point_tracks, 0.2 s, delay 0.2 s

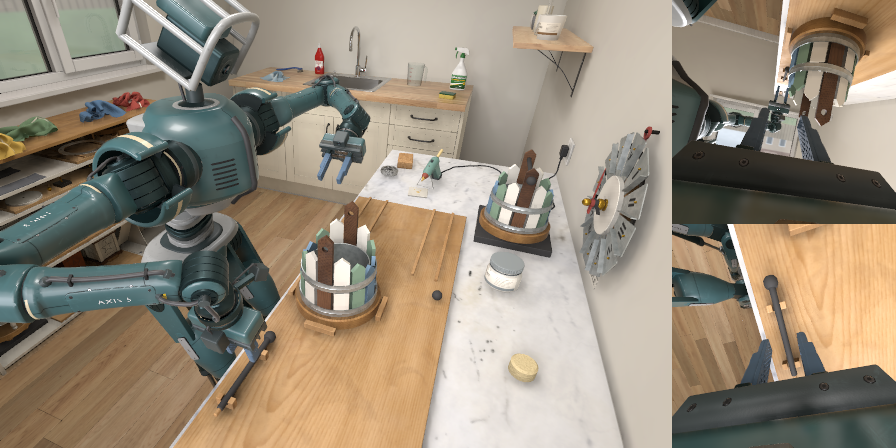R -165 222 674, 7 70 71, 92 22 -32, 35. L -14 -118 951, -33 82 -46, 93 21 -30, 40. Base. Camera 1501, 2 -85 -53
0: (222.3, 311.9, 0.590)
1: (228.4, 343.5, 0.683)
2: (254.9, 353.8, 0.666)
10: (345.0, 140.4, 1.006)
11: (340.7, 177.5, 0.942)
12: (318.5, 173.4, 0.960)
base: (0.000, 0.000, 0.000)

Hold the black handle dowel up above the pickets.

0: (222.3, 328.3, 0.605)
1: (228.5, 356.9, 0.699)
2: (254.7, 366.5, 0.682)
10: (345.0, 140.4, 1.006)
11: (340.8, 177.5, 0.942)
12: (318.6, 173.4, 0.960)
